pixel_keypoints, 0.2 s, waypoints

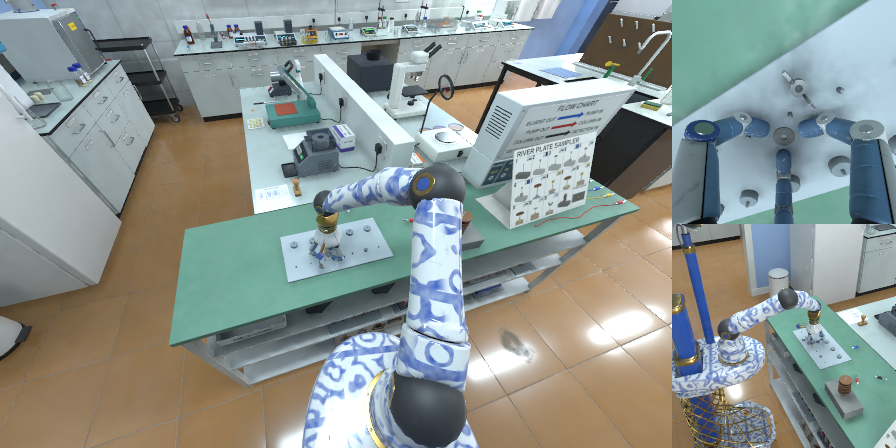R -26 110 881, 0 67 74, -73 -51 46, 35, tips 0 -25 132, 22 13 132, -22 12 132. Base. Camera 732, 0 -67 -74

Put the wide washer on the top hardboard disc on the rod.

R491513501496550505487539498t500505500i496498500m504498500 B500500500
